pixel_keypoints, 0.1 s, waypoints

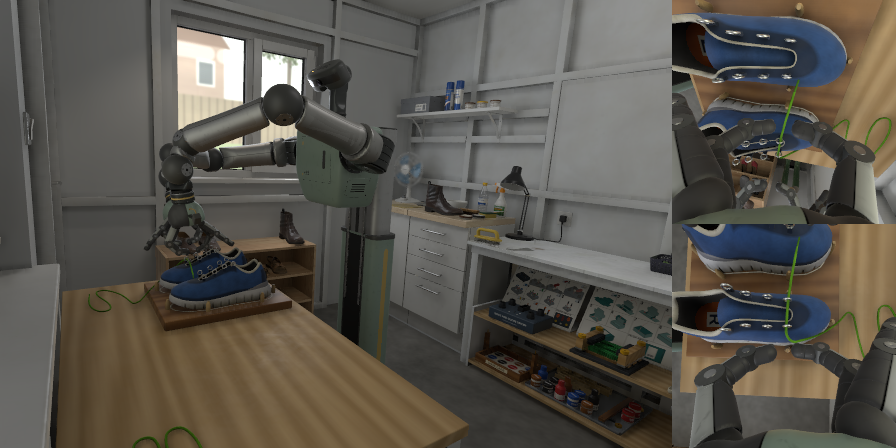R -463 64 1223, 28 92 -26, -78 7 -62, 15, tips 0 -17 129, 23 103 129, 0 15 130, -23 102 129. L -394 82 1100, 7 95 29, -83 22 -52, 16, tips 0 18 129, 23 -102 130, 0 -16 131, -23 -102 130. Base. Camera 1216, 5 -98 -17

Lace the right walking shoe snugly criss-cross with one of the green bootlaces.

R342476501357529502341531497t500500500i500499500m500501500r500500500 L350499519354558534364554528t500499500i500498498m500500500r500500500 B500500500
